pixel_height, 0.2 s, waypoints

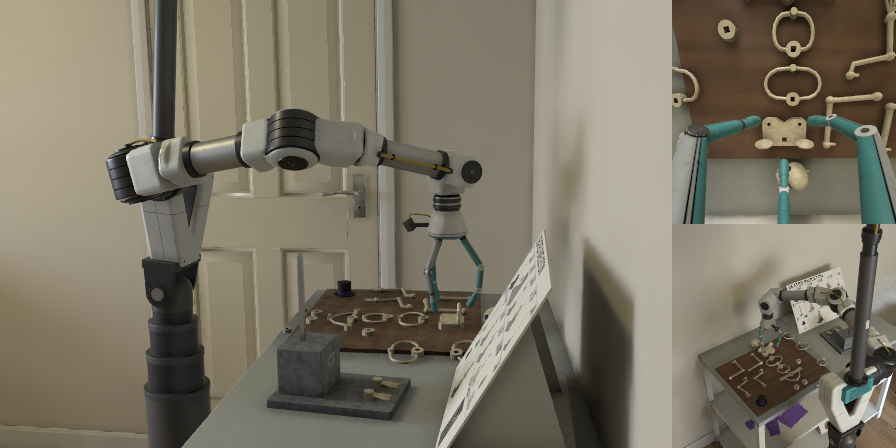R 232 425 1563, 0 100 0, 65 0 76, 81, tips 0 -47 200, 41 24 199, -40 23 199. Camera 485, 0 16 99, 100 3 0

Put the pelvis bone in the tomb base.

R447316026500500500499t500500500i500500500m500500500
